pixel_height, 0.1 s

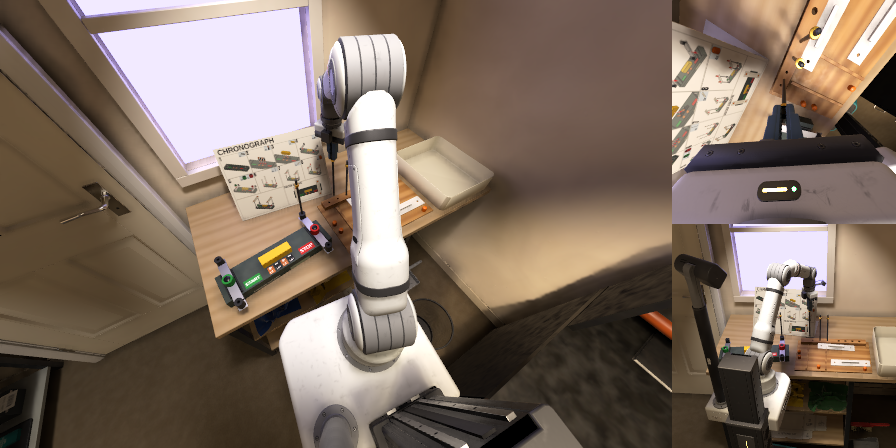R -12 514 686, 2 100 -3, 86 -3 -50, 6. Base. Head -23 54. Camera 776, 0 81 59, 100 0 0

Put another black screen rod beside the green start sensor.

R320157271500499500494 B500500500
